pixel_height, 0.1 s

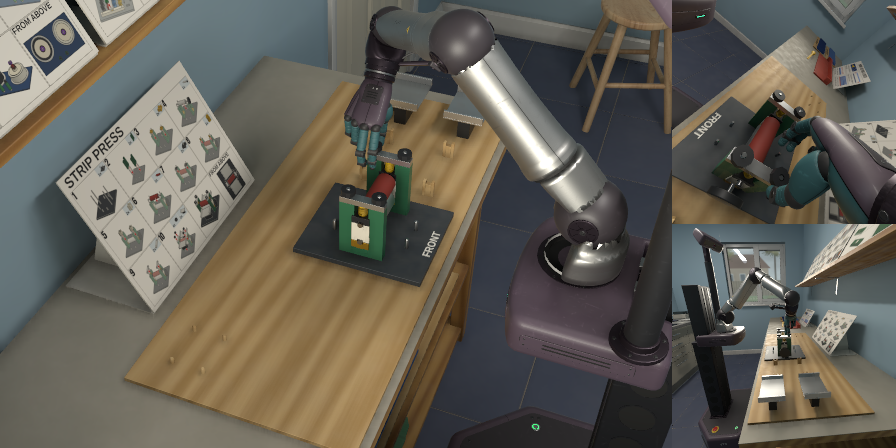R 72 1066 1426, 0 100 0, -37 0 -93, 57, tips 13 9 124, 24 81 126, 6 80 125, -10 40 66, -21 39 59. Base. Camera 1237, 0 66 75, 100 0 0

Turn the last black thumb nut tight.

R376155172500500500486t503508500i500500500m500500500r500500500l500500500 B500500500
